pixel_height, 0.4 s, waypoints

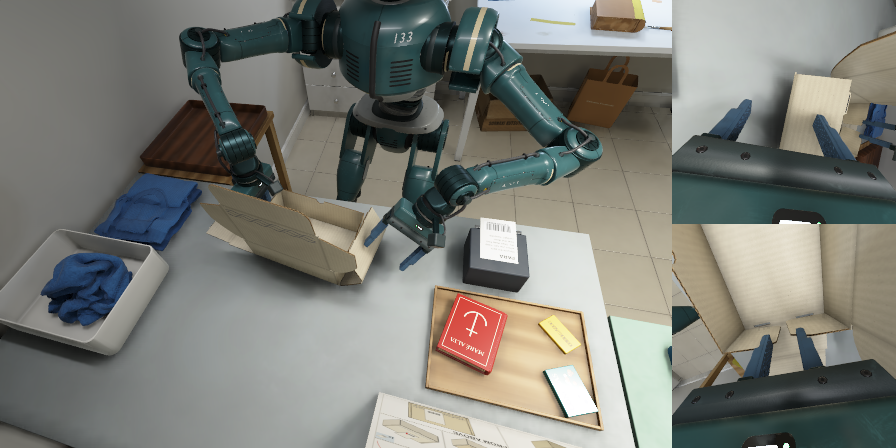R -240 649 550, 0 100 -1, -41 -1 -91, 34. L 56 644 408, -60 77 -19, -78 -52 36, 87. Base. Camera 734, -7 79 61, 100 9 0

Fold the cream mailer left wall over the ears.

R263216062502500500503 L359242096500501499496 B500500500
